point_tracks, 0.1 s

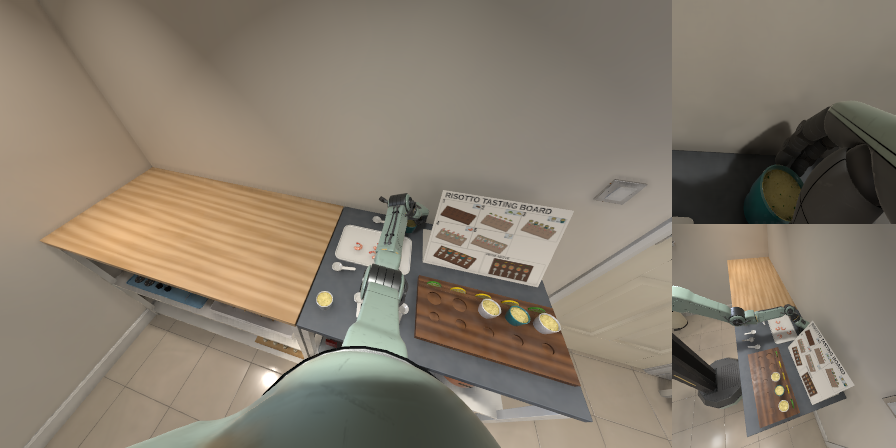R 337 -1 1019, 10 63 77, 81 -50 30, 70, tips 19 12 148, 31 100 150, 8 101 150, -13 49 79. Base. Camera 787, 0 -68 -73
0: (413.6, 204.5, 0.926)
1: (401.9, 227.7, 1.006)
2: (415.9, 217.8, 1.033)
3: (0.019, 0.012, 0.148)
4: (0.031, 0.100, 0.150)
5: (0.008, 0.101, 0.150)
6: (-0.013, 0.049, 0.079)
base: (0.000, 0.000, 0.000)

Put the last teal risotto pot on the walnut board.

0: (413.5, 204.6, 0.926)
1: (402.3, 227.5, 1.006)
2: (415.5, 218.2, 1.032)
3: (0.019, 0.017, 0.148)
4: (0.031, 0.096, 0.150)
5: (0.008, 0.097, 0.150)
